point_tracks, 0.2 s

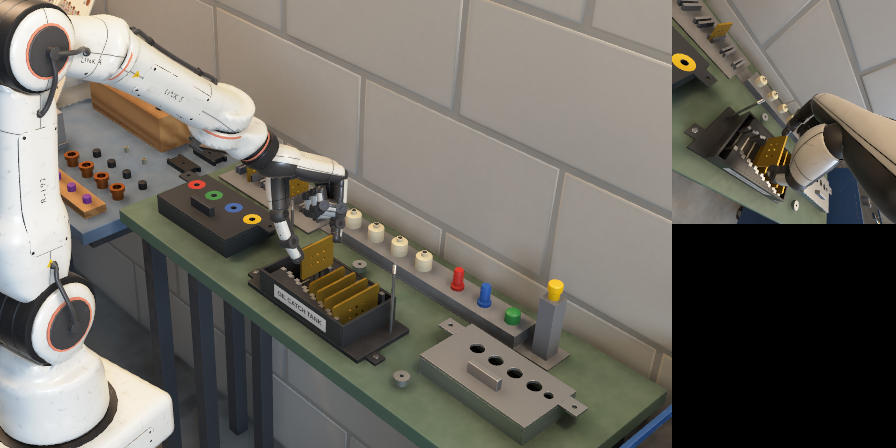R -32 29 1675, 21 93 30, 73 -36 58, 42, tips 22 23 177, 22 108 178, 9 64 89, -14 61 80, -31 59 72. Base. Camera 1059, 2 -84 -54
0: (299.6, 171.7, 1.638)
1: (301.8, 247.2, 1.657)
2: (329.5, 233.5, 1.693)
3: (0.022, 0.023, 0.177)
4: (0.022, 0.108, 0.178)
5: (0.009, 0.064, 0.089)
6: (-0.014, 0.061, 0.080)
7: (-0.031, 0.059, 0.072)
base: (0.000, 0.000, 0.000)

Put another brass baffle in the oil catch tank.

0: (299.8, 173.3, 1.641)
1: (305.3, 247.0, 1.664)
2: (326.1, 236.8, 1.691)
3: (0.023, 0.043, 0.174)
4: (0.024, 0.089, 0.175)
5: (0.009, 0.063, 0.089)
6: (-0.014, 0.062, 0.079)
